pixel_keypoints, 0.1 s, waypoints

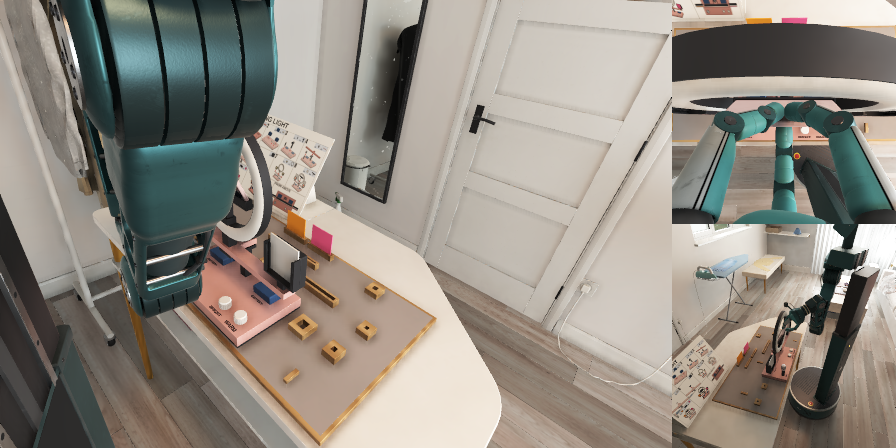R -226 -119 646, 30 50 81, 33 74 -58, 8, tips 0 -9 153, 8 5 153, -17 10 153. Base. Camera 595, 11 -85 -51

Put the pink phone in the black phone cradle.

R327334492375390501379412491t500490500i507504500m496502500 B500500500
